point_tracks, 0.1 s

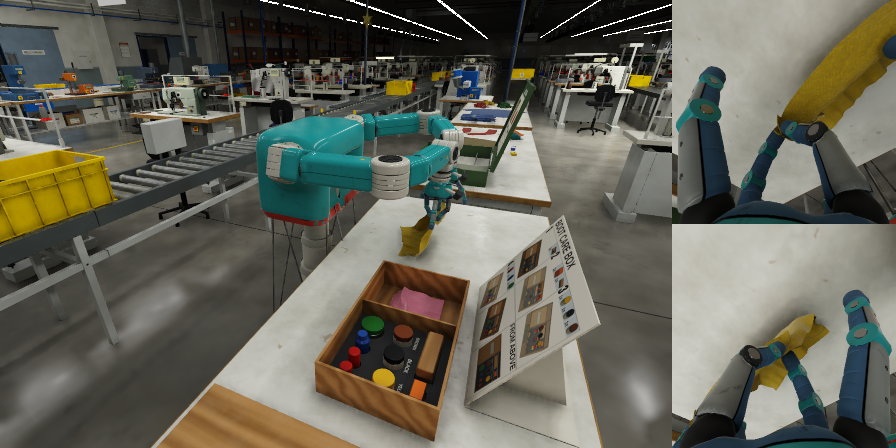R 322 -23 1122, 1 90 44, -92 -16 35, 0, tips 0 -7 124, 76 0 122, 0 6 125, -75 0 122. L 396 -94 1275, 1 90 43, -39 40 -83, 0, tips 0 5 123, 75 0 122, 0 -8 123, -76 0 121. Base. Camera 616, -1 -90 -43
0: (438.9, 180.8, 1.070)
1: (437.5, 216.5, 1.118)
2: (431.2, 215.5, 1.126)
3: (0.000, -0.007, 0.124)
4: (0.076, 0.000, 0.122)
5: (0.000, 0.006, 0.125)
6: (-0.075, 0.000, 0.122)
10: (446.7, 165.8, 1.223)
11: (442.0, 198.4, 1.266)
12: (442.7, 196.5, 1.283)
13: (0.000, 0.005, 0.123)
14: (0.075, 0.000, 0.122)
15: (0.000, -0.008, 0.123)
16: (-0.076, 0.000, 0.121)
base: (0.000, 0.000, 0.000)

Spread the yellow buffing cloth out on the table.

0: (445.0, 186.7, 1.070)
1: (443.5, 222.2, 1.119)
2: (437.1, 221.2, 1.126)
3: (0.000, 0.008, 0.116)
4: (0.075, 0.000, 0.122)
5: (0.000, -0.015, 0.112)
6: (-0.076, 0.000, 0.122)
10: (452.1, 171.0, 1.223)
11: (447.3, 203.4, 1.267)
12: (448.0, 201.5, 1.283)
13: (0.000, -0.005, 0.116)
14: (0.076, 0.000, 0.122)
15: (0.000, 0.008, 0.113)
16: (-0.075, 0.000, 0.122)
